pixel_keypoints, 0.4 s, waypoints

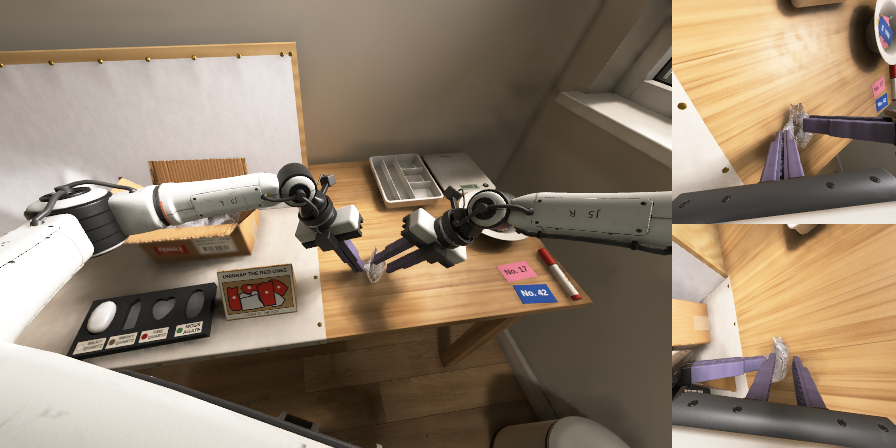R 115 92 588, -54 44 72, 80 54 26, 30. L 51 98 588, 46 64 62, 88 -22 -42, 2. Base. Head 15 48. Camera 529, 0 -67 -74

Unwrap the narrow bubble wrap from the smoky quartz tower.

R586529510540551510552564507 L497514500524559503517561498 B500500500
